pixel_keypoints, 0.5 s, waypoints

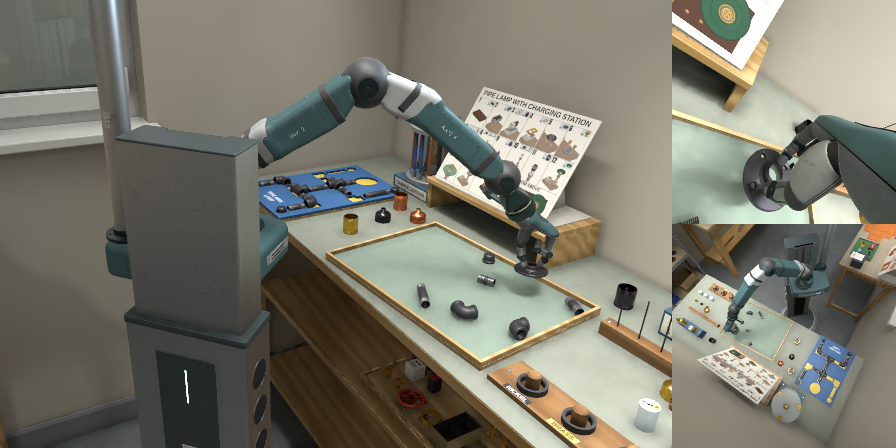R 452 90 1425, -5 93 37, 99 1 12, 14, tips 16 25 124, 17 63 125, 6 45 63. Base. Camera 743, 3 -91 -41

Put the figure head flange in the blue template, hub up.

R704483501691556501699556500t502522494i502479492m500500500 B500500585
